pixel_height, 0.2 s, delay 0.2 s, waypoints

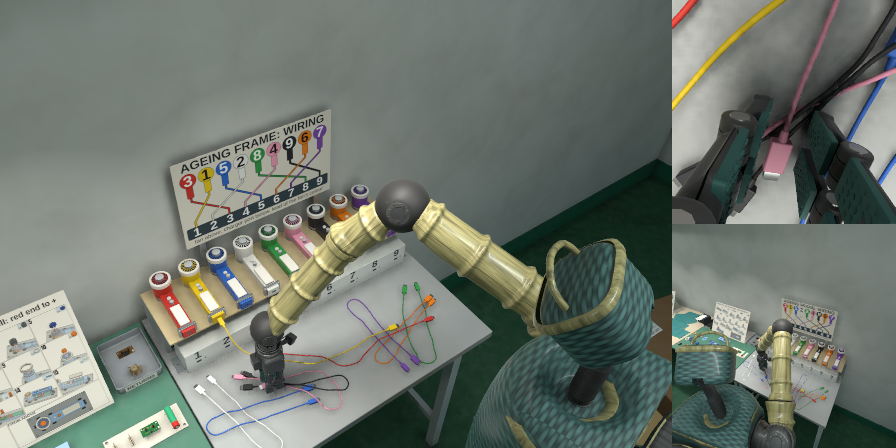R -145 1438 910, 0 100 0, 43 1 -90, 29. Camera 1464, 1 68 73, 100 -2 0

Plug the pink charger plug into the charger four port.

R271379022500500500500
